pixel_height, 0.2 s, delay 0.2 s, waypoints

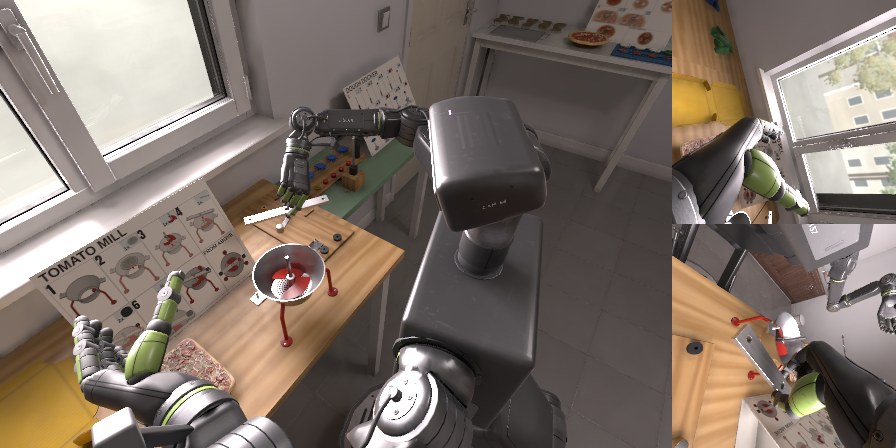R -147 642 718, -47 87 -15, 31 1 -95, 10, tips 16 30 124, 16 66 125, 6 45 63, -10 42 56, -22 42 51. L -234 334 221, -29 -10 95, 90 -37 24, 96, tips 15 12 123, 21 -106 124, 4 -106 125, -13 -107 122, -28 -104 102. Base. Camera 841, -2 70 71, 100 3 0

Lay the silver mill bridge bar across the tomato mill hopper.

R286220223499466500490t502521493i503480493m500499500r500500500l501499501 L129304508500500500500 B501500500
